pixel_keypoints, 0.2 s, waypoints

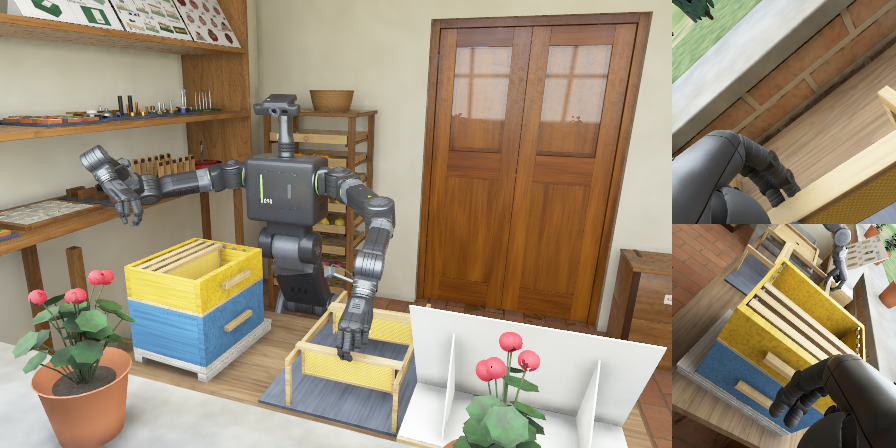R -664 -9 1553, -1 96 27, 91 13 -41, 27, tips 15 25 124, 24 68 126, 6 68 126, -10 40 66, -21 39 60. L 30 316 1182, -3 97 23, 34 -20 92, 16, tips 15 -30 124, 24 -61 126, 6 -62 125, -9 -41 58, -21 -40 52. Base. Camera 785, 1 -96 -27

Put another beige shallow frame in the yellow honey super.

R291440500t500500500i500500500m500500500r500500499l500500500 L513607493512672488510678499t503472489i497516494m500513494r499499499l500500499
